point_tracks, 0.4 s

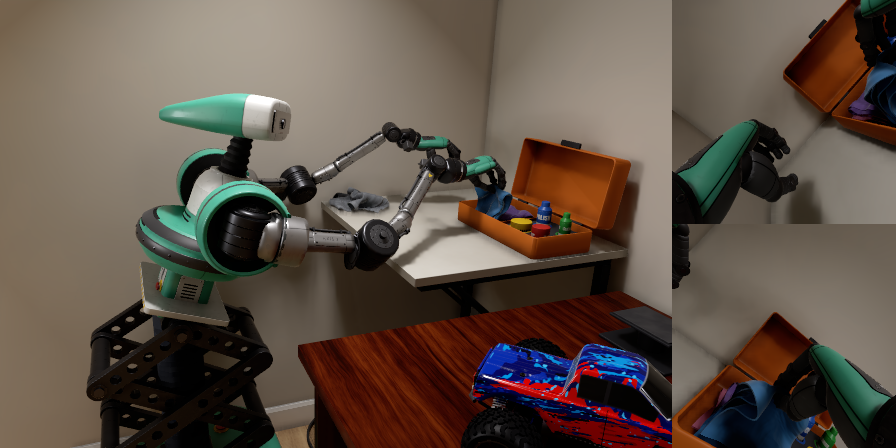R 446 -109 1573, 66 60 44, 65 -76 5, 3, tips 12 32 124, 21 49 125, 4 51 126, -13 48 122, -28 49 109. L 357 -178 1776, 49 76 43, -87 48 13, 30, tips 15 -24 124, 21 -69 125, 4 -70 125, -13 -69 122, -27 -72 109. Base. Camera 498, 1 -95 -31
0: (470.1, 156.1, 1.520)
1: (491.4, 187.2, 1.573)
2: (496.6, 181.0, 1.574)
3: (0.012, 0.032, 0.124)
4: (0.021, 0.049, 0.125)
5: (0.004, 0.051, 0.126)
6: (-0.013, 0.048, 0.122)
7: (-0.028, 0.049, 0.109)
10: (432.2, 135.6, 1.724)
11: (440.8, 170.8, 1.780)
12: (455.1, 162.9, 1.773)
13: (0.015, -0.024, 0.124)
14: (0.021, -0.069, 0.125)
15: (0.004, -0.070, 0.125)
16: (-0.013, -0.069, 0.122)
17: (-0.027, -0.072, 0.109)
base: (0.000, 0.000, 0.000)

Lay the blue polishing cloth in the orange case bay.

0: (475.3, 160.5, 1.528)
1: (496.9, 190.6, 1.581)
2: (501.4, 185.2, 1.582)
3: (0.016, 0.044, 0.121)
4: (0.020, 0.042, 0.123)
5: (0.004, 0.047, 0.123)
7: (-0.028, 0.050, 0.109)
10: (432.2, 135.8, 1.725)
11: (440.8, 171.0, 1.780)
12: (455.0, 163.2, 1.773)
13: (0.015, -0.024, 0.125)
14: (0.021, -0.069, 0.126)
16: (-0.013, -0.070, 0.122)
